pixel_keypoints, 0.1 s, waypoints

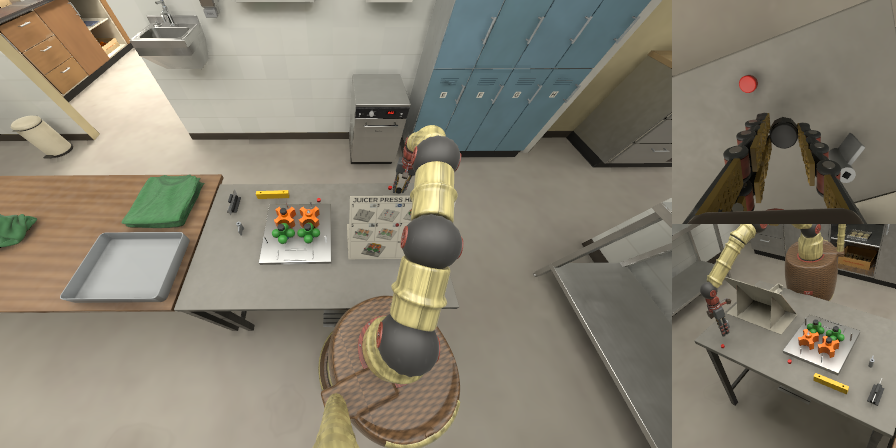R 328 -184 1158, 0 54 84, 96 24 -15, 29. Base. Camera 1739, 0 -55 -84

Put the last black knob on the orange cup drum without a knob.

R566402429557432430563430441 B500500500
